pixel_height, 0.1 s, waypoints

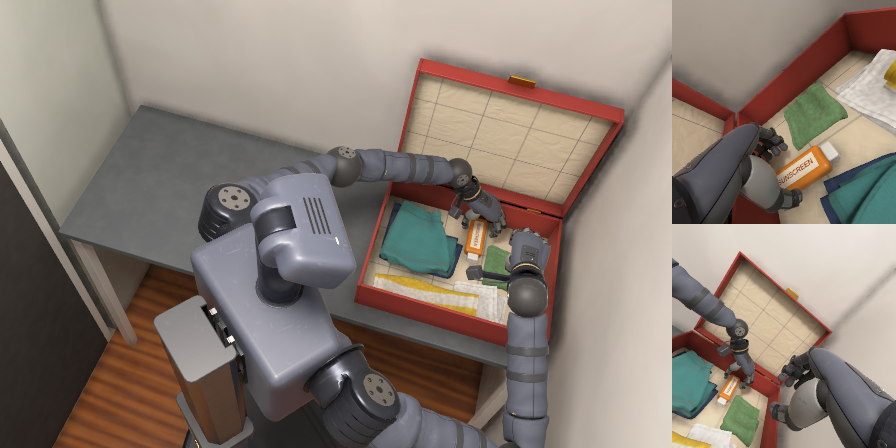R 458 1141 692, 13 90 41, 27 -43 86, 31, tips 15 24 124, 21 69 125, 4 70 126, -13 71 122, -27 72 109. L 487 1412 929, 3 100 3, -96 2 28, 58, tips 15 -10 125, 21 -83 125, 4 -83 125, -13 -84 122, -28 -85 109. Base. Camera 1484, 6 83 55, 100 -7 0

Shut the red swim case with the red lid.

R511252343499500500501t500500500i500500500m500500499r500500500l500501500 L479226082500501501501t500501500i500499501m500500500r500500500l500501500 B500500500
